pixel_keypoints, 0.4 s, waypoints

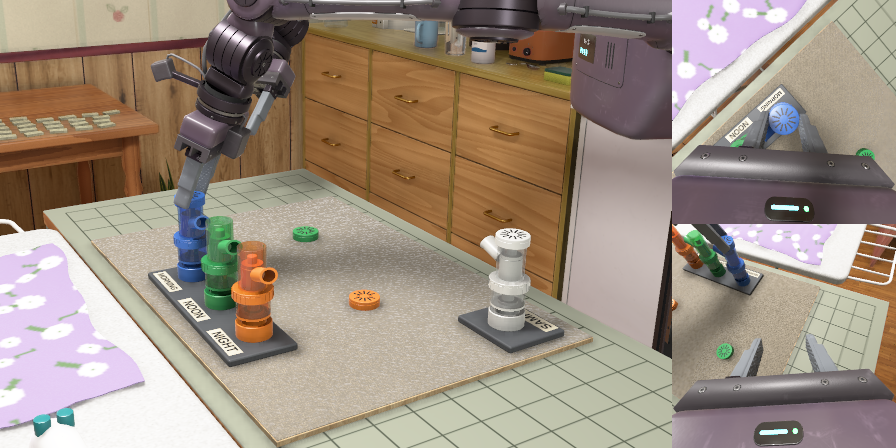R -165 -166 1445, -37 87 -33, -86 -18 48, 58. L -193 -43 1175, -36 83 43, 29 -34 89, 40. Base. Camera 1371, 1 -94 -35

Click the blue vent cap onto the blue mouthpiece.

R429260500420353500382344500 L384328499365437495348454502 B500500500
